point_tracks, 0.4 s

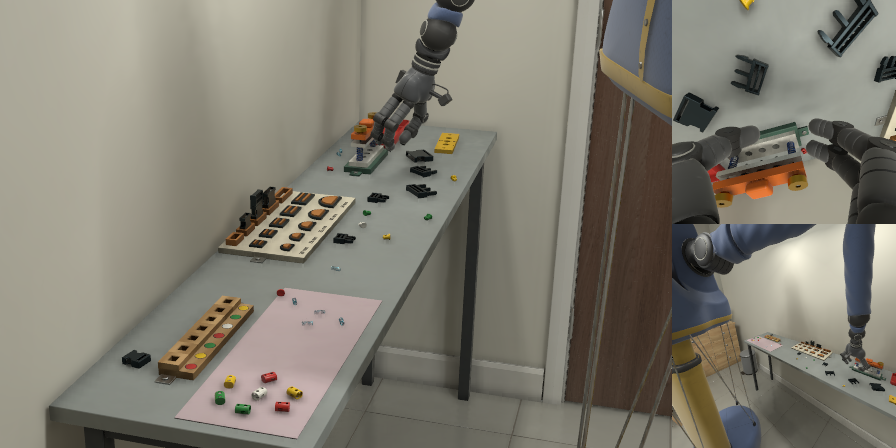R 130 -184 2345, -34 85 41, -57 17 -81, 58, tips 0 -41 166, 15 39 167, -15 40 168. Base. Camera 722, 1 -94 -35
0: (413.0, 92.3, 2.296)
1: (402.3, 138.8, 2.377)
2: (384.0, 142.4, 2.314)
3: (0.000, -0.041, 0.166)
4: (0.015, 0.039, 0.167)
5: (-0.015, 0.040, 0.168)
base: (0.000, 0.000, 0.000)

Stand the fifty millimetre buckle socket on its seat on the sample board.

0: (419.7, 83.1, 2.384)
1: (411.7, 128.8, 2.465)
2: (414.6, 138.7, 2.392)
3: (0.000, -0.040, 0.166)
